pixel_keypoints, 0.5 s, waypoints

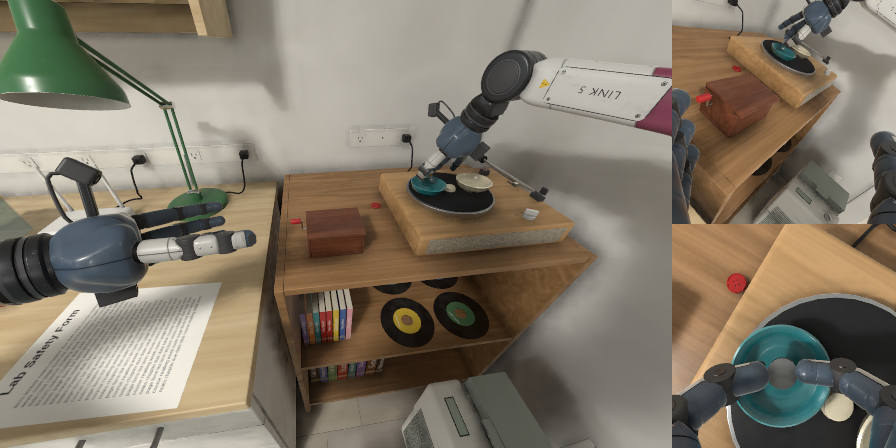R 223 -122 568, -27 49 83, 74 -44 50, 17, tips 0 -19 129, 23 93 136, 0 15 131, -23 93 137. L -146 7 306, 80 -21 57, 60 14 -79, 126, tips 0 76 145, 23 -74 147, 0 -74 147, -23 -74 147. Camera 371, 0 -79 -61

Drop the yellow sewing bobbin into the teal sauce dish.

R621375515583436510592427516t500498500i500500500m500502500r500500500 L264544501
